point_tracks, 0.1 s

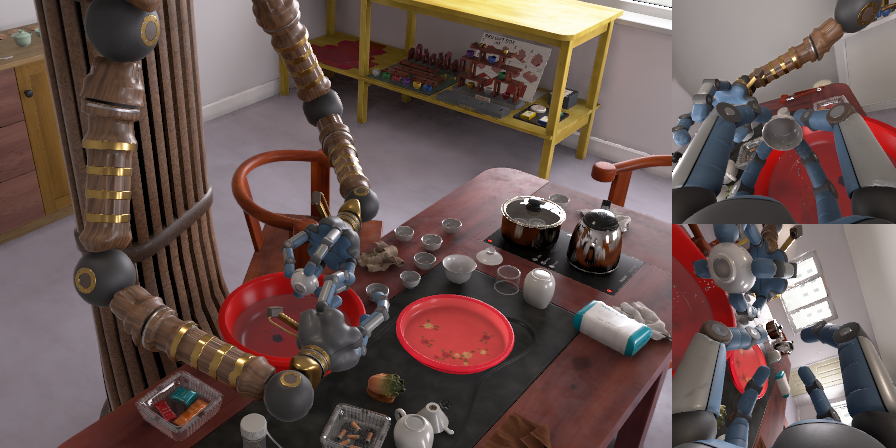R 39 148 1455, 41 -47 78, 85 -12 -52, 71, tips 0 -46 179, 45 0 179, 0 45 179, -45 0 179. L -63 114 1543, -43 56 -70, -85 -52 10, 50, tips 0 33 178, 36 0 179, 0 -36 178, -35 0 179. Base. Camera 1108, 2 -85 -52
0: (329.2, 336.7, 1.361)
1: (334.9, 301.7, 1.479)
2: (375.9, 298.5, 1.432)
3: (0.000, -0.046, 0.179)
4: (0.045, 0.000, 0.179)
5: (0.000, 0.045, 0.179)
6: (-0.045, 0.000, 0.179)
10: (329.7, 244.8, 1.628)
11: (289.6, 270.1, 1.547)
12: (318.3, 288.2, 1.540)
13: (0.000, 0.033, 0.178)
14: (0.036, 0.000, 0.179)
15: (0.000, -0.036, 0.178)
16: (-0.035, 0.000, 0.179)
base: (0.000, 0.000, 0.000)

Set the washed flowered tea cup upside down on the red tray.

0: (329.3, 336.9, 1.361)
1: (334.9, 301.8, 1.479)
2: (376.1, 298.7, 1.432)
4: (0.046, 0.000, 0.179)
5: (0.000, 0.046, 0.179)
6: (-0.046, 0.000, 0.179)
10: (335.4, 243.1, 1.630)
11: (299.4, 265.8, 1.541)
12: (321.9, 280.5, 1.535)
13: (0.000, 0.027, 0.176)
14: (0.029, -0.001, 0.176)
15: (0.000, -0.028, 0.176)
16: (-0.028, 0.000, 0.176)
